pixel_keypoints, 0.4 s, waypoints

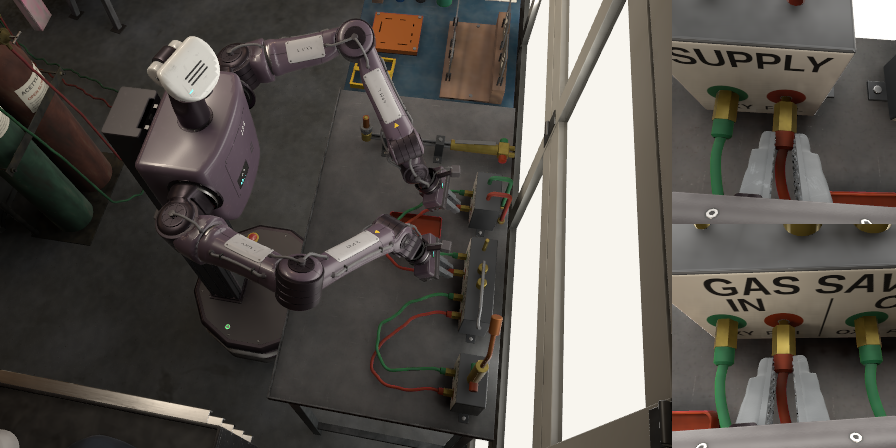R 296 123 1528, 66 40 64, -11 89 -44, 14. L 333 -51 1612, 65 45 62, -21 88 -42, 14. Base. Camera 1493, -7 -45 -89

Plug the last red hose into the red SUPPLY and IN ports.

R593545497620565493620576497 L602441498626476498627467494 B499500500
